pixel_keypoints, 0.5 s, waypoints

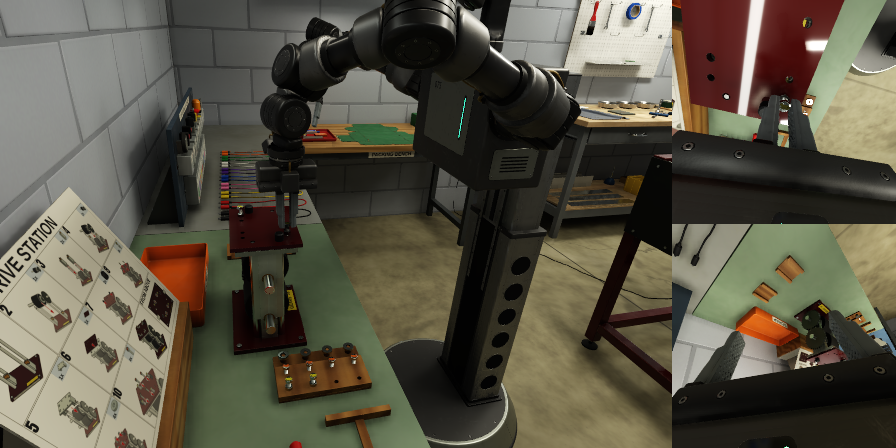R -118 -321 1284, -18 98 -3, 95 17 -26, 100. L -98 -6 827, -4 90 43, 96 -9 27, 12. Camera 1394, 4 -90 -43

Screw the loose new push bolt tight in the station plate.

R468289500 L450408501459497487442491516
